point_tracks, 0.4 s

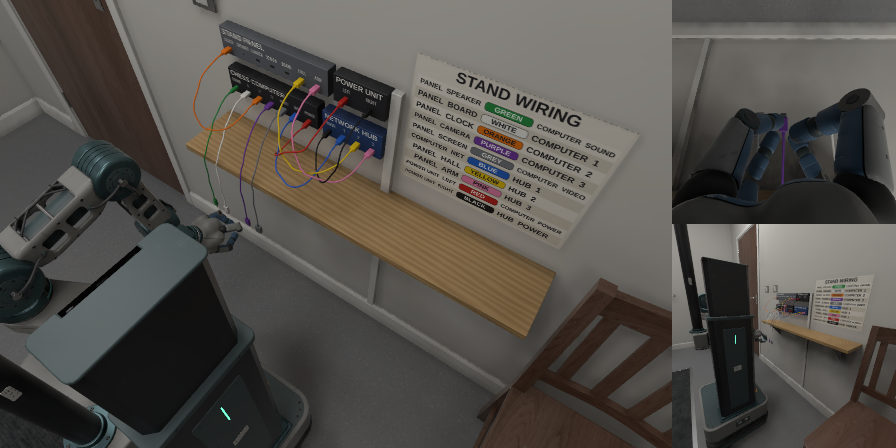R -317 22 1364, 42 -7 90, -30 -95 7, 16, tips 0 -13 158, 21 0 125, 0 22 157, -22 0 158. Base. Camera 1693, 0 -61 -80
0: (203.8, 233.8, 1.255)
1: (232.6, 235.9, 1.362)
2: (229.2, 224.6, 1.365)
3: (0.000, -0.013, 0.158)
4: (0.021, 0.000, 0.125)
5: (0.000, 0.022, 0.157)
6: (-0.022, 0.000, 0.158)
base: (0.000, 0.000, 0.000)

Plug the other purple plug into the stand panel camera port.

0: (213.7, 219.8, 1.268)
1: (239.2, 228.8, 1.376)
2: (236.9, 217.6, 1.382)
3: (0.000, -0.013, 0.157)
